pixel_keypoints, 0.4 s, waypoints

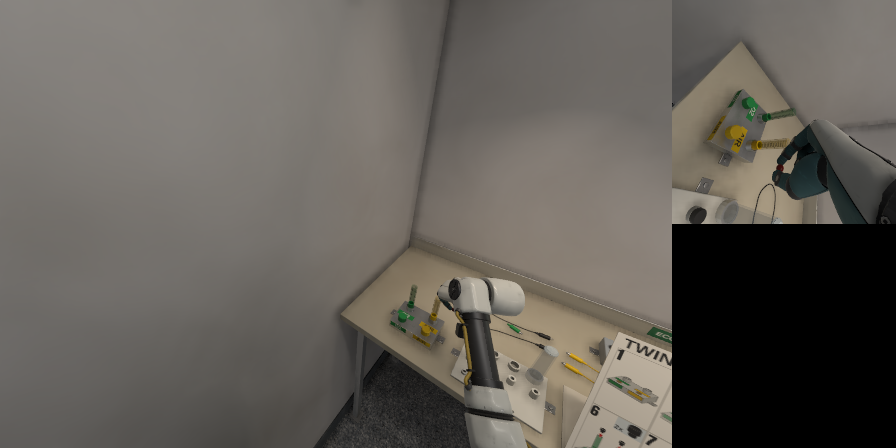R 343 248 721, 37 64 67, -59 -39 70, 1, tips 15 35 124, 16 58 126, 6 44 68, -10 41 61, -22 40 55. Base. Camera 719, 0 -87 -49

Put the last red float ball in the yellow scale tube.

R598572559604603559600600549t501505499i501495499m500500500r500500500l500500500 B500500500
